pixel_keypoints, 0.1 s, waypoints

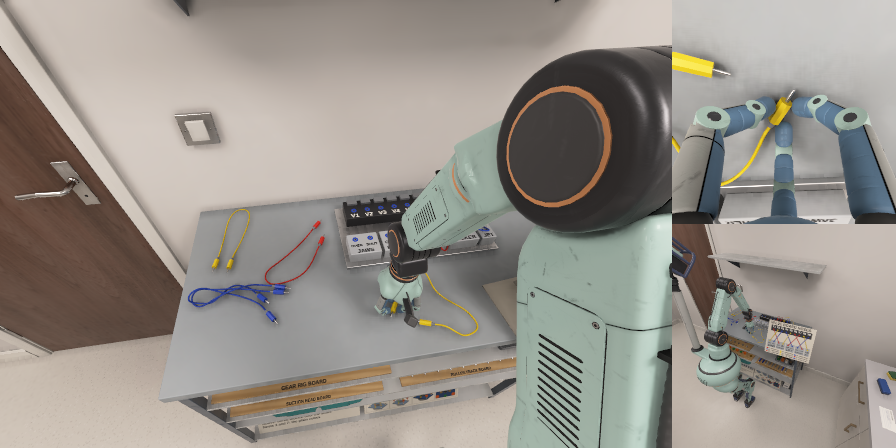R 138 196 700, 0 67 74, -90 -32 29, 19, tips 0 -18 147, 15 9 147, -15 9 147. Base. Camera 1523, 0 -68 -73

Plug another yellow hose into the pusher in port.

R564581503559622507551618499t500507497i492495496m509495496 B500500500
